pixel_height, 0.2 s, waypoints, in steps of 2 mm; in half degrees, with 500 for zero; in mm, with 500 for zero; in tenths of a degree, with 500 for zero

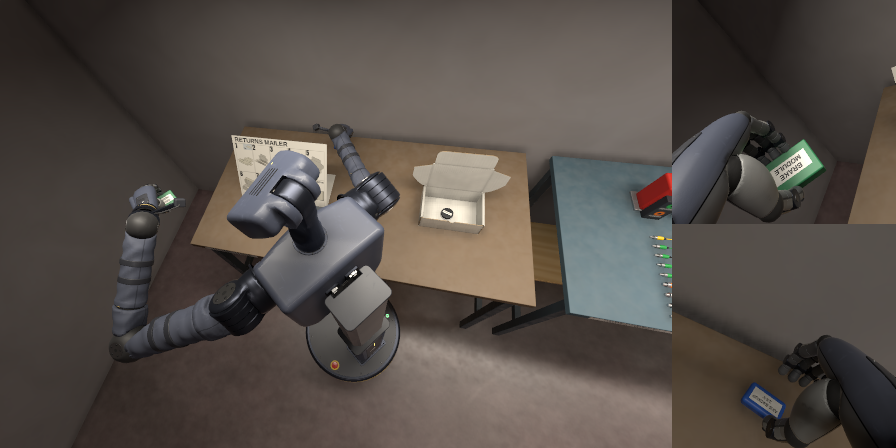R -96 1126 1032, -12 99 10, 32 -6 94, 49, tips 15 15 124, 21 79 125, 4 79 125, -13 80 122, -27 81 109. L -640 769 504, -21 91 36, 46 41 -79, 40, tips 15 -20 124, 21 -76 125, 4 -74 125, -12 -71 122, -28 -71 109. Base. Camera 2022, -9 89 45, 99 10 0

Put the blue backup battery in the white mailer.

R338142439499499500499t500501500i500499500m500499500r500499500l500499500 L162200627500500500485t502473492i500519496m500507498r500503499l500500500 B500500500
